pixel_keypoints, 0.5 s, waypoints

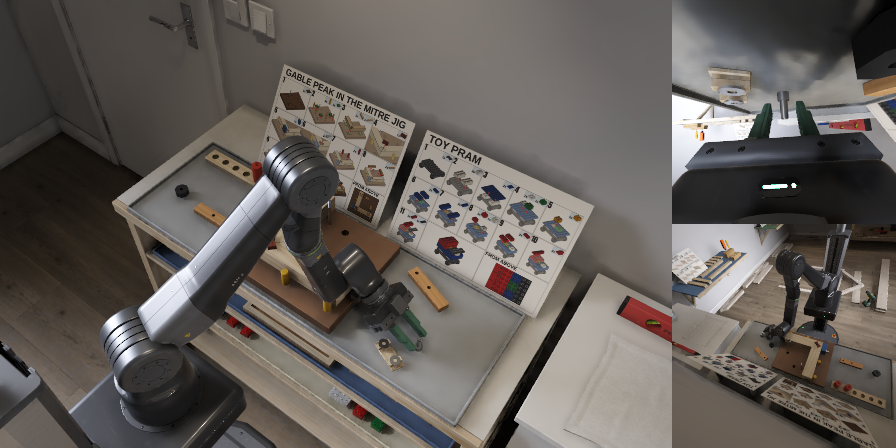R 178 256 1354, 64 76 14, 60 -61 52, 34. Base. Camera 1226, 0 -66 -75

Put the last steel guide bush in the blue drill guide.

R544610500575674507580665493 B500500500
